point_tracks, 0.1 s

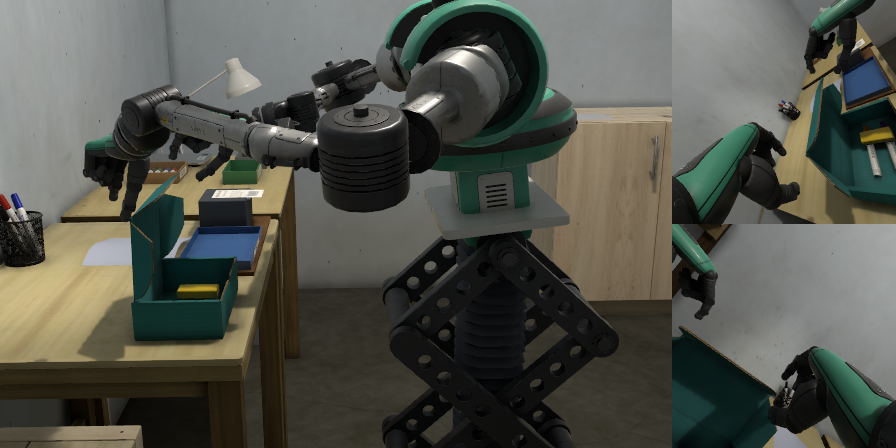R -258 -106 1414, -63 75 20, -77 -60 -21, 26, tips 15 18 125, 15 75 125, 7 44 75, -10 40 66, -21 39 60. L -321 -32 1201, -25 86 44, 49 51 -71, 27, tips 15 -18 125, 15 -76 126, 6 -43 74, -10 -40 66, -21 -39 60. Base. Camera 520, -2 -96 -27
0: (229.0, 109.1, 1.391)
1: (198.2, 170.6, 1.419)
2: (176.6, 154.3, 1.409)
3: (0.015, 0.018, 0.125)
4: (0.015, 0.075, 0.125)
5: (0.007, 0.044, 0.075)
6: (-0.010, 0.040, 0.066)
7: (-0.021, 0.039, 0.060)
10: (130.5, 127.6, 1.147)
11: (123.8, 209.2, 1.184)
12: (114.3, 193.7, 1.217)
13: (0.015, -0.018, 0.125)
14: (0.015, -0.076, 0.126)
15: (0.006, -0.043, 0.074)
16: (-0.010, -0.040, 0.066)
17: (-0.021, -0.039, 0.060)
base: (0.000, 0.000, 0.000)

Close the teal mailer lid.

0: (212.3, 98.7, 1.416)
1: (193.1, 164.0, 1.446)
2: (169.4, 152.7, 1.429)
5: (0.006, 0.044, 0.075)
10: (130.6, 127.4, 1.147)
11: (123.8, 209.0, 1.184)
12: (114.4, 193.5, 1.217)
13: (0.015, -0.018, 0.124)
14: (0.015, -0.076, 0.125)
15: (0.006, -0.044, 0.075)
